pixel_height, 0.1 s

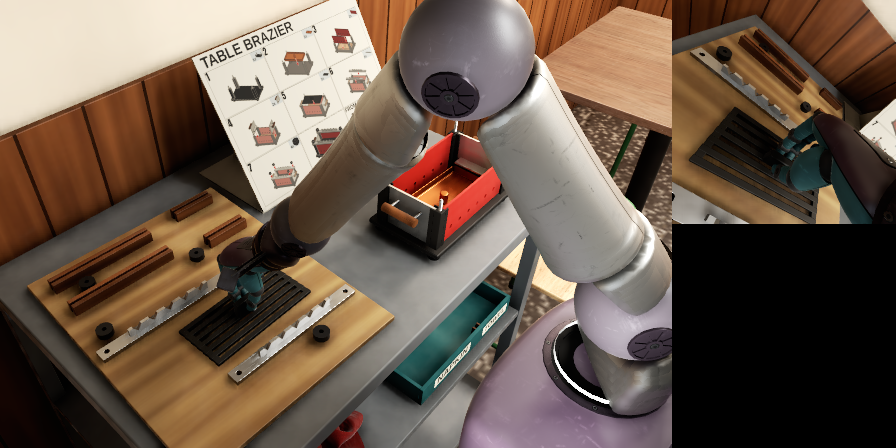R -138 700 636, 0 100 0, -75 0 66, 7, tips 15 36 125, 21 58 127, 4 58 127, -10 40 66, -22 39 59. Base. Camera 738, 0 65 76, 100 0 0

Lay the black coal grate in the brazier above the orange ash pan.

R245297043500500500493t500520492i499492498m500491497r500500500l500500500
